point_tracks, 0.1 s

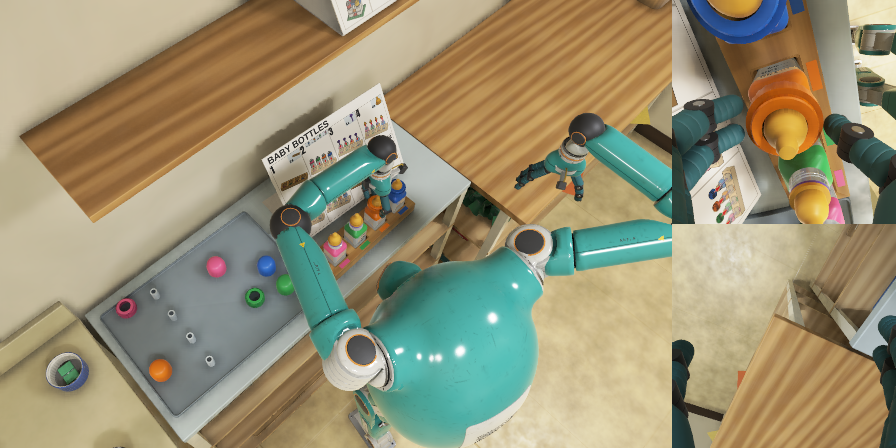R 536 -88 1407, -1 49 87, -95 -27 13, 126, tips 0 -75 146, 12 74 147, -12 74 147. L 112 -58 1553, 1 52 86, 41 78 -47, 57, tips 0 37 145, 12 -36 146, -12 -36 146. Base. Camera 1453, 2 -49 -87
0: (565.7, 159.9, 1.302)
1: (577.3, 195.5, 1.397)
2: (518.9, 180.5, 1.417)
3: (0.000, -0.075, 0.146)
4: (0.012, 0.074, 0.147)
5: (-0.012, 0.074, 0.147)
10: (377.9, 176.8, 1.451)
11: (381.7, 212.7, 1.535)
12: (369.4, 191.7, 1.572)
13: (0.000, 0.037, 0.145)
14: (0.012, -0.036, 0.146)
15: (-0.012, -0.036, 0.146)
base: (0.000, 0.000, 0.000)

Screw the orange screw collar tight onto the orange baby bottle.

0: (565.7, 159.9, 1.302)
1: (577.2, 195.5, 1.397)
2: (518.8, 180.5, 1.417)
10: (377.8, 176.7, 1.451)
11: (387.2, 208.7, 1.542)
12: (364.2, 194.9, 1.566)
